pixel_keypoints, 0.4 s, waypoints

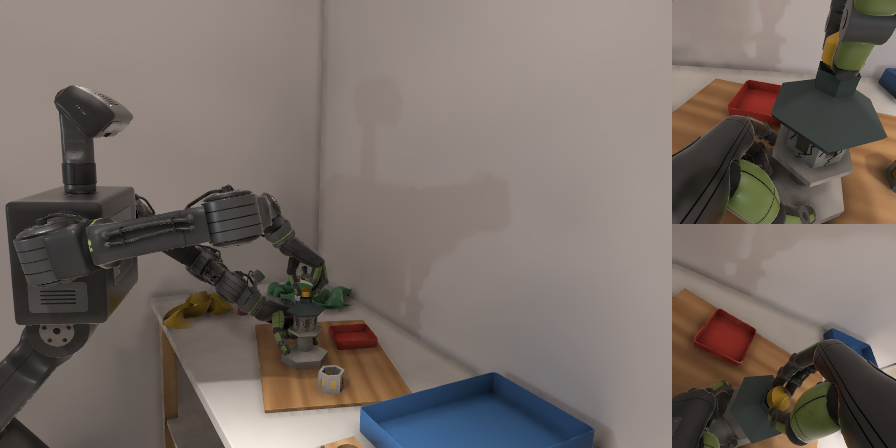R -72 160 1230, -5 98 20, 99 3 12, 18, tips 15 30 124, 24 64 125, 6 63 125, -10 40 58, -21 40 52. L -90 300 1274, 43 83 -35, -75 11 -65, 47, tips 21 -4 124, 18 -90 125, 6 -44 73, -10 -41 64, -21 -39 58. Base. Camera 569, 3 -98 -18

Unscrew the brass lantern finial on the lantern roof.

R472523498466598493473595504t501518495i498489497m500492497r499501498l500501499 L444620501452689503472680500t494498500i497503500m500500499l500500500 B500500500
